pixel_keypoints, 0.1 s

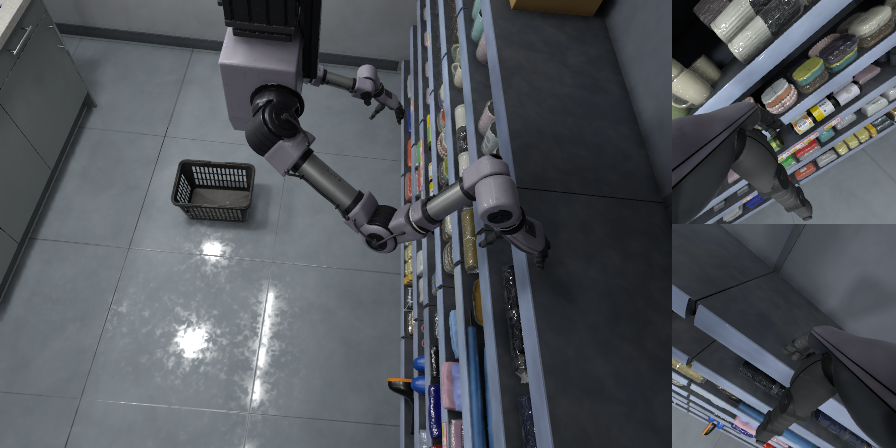R 388 50 1044, -8 48 87, 99 9 3, 96, tips 15 -12 123, 26 105 124, 5 106 125, -16 106 122, -40 102 103. L 204 -432 1920, -8 48 87, -99 -9 -4, 96, tips 15 12 123, 26 -105 124, 5 -106 125, -16 -106 122, -40 -102 103. Base. Camera 2431, 8 -48 -87

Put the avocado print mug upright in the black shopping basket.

R695493499 L554311500534341500562345500 B496528500
